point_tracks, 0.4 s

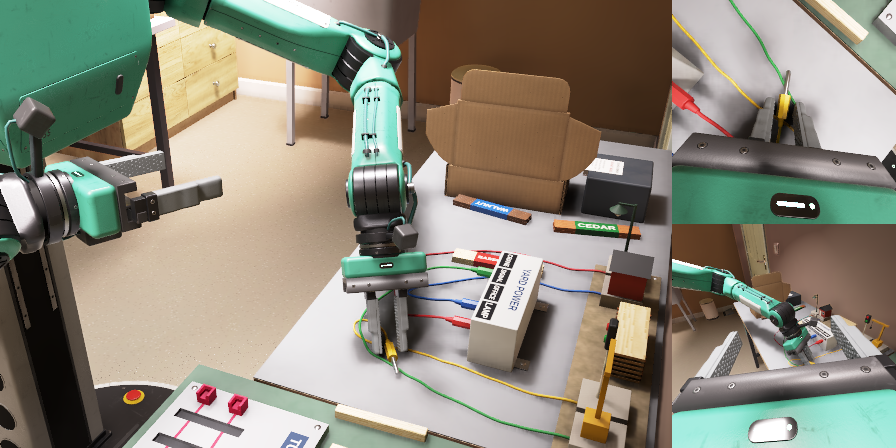R -164 -52 769, 77 -25 59, 64 28 -71, 110. L 73 162 997, 8 100 -3, -99 7 -10, 24. Camera 645, -1 -87 -49
0: (66.7, 200.5, 0.698)
1: (150.4, 160.1, 0.815)
2: (211.5, 188.4, 0.722)
10: (381.7, 254.3, 1.001)
11: (372.8, 343.7, 0.995)
12: (404.4, 340.9, 0.999)

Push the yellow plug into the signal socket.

0: (66.6, 200.4, 0.698)
1: (150.3, 160.1, 0.815)
2: (211.3, 188.2, 0.722)
10: (381.9, 255.9, 1.002)
11: (373.0, 345.3, 0.996)
12: (404.5, 342.4, 1.000)
